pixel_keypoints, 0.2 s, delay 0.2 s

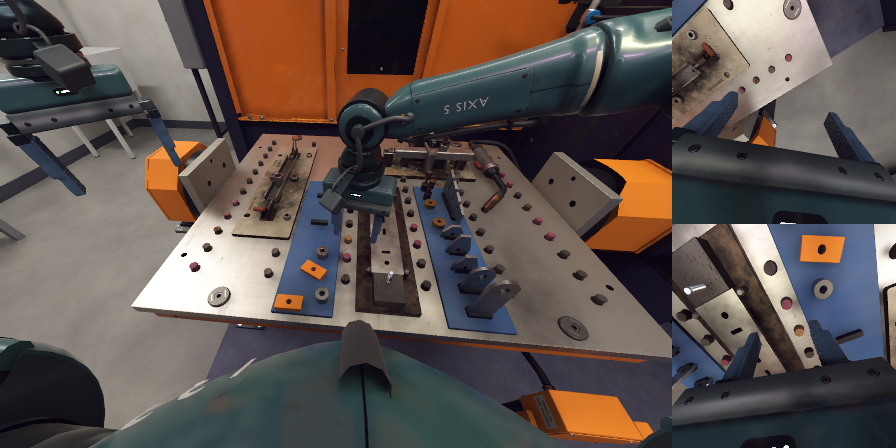R 38 15 433, 0 71 71, -95 -21 21, 62. L -303 -79 327, 0 71 70, -78 44 -45, 110. Base. Head 5 45. Camera 380, 0 -71 -71

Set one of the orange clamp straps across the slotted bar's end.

R478470435501559433464532463 L221272498 B500500500 E499500
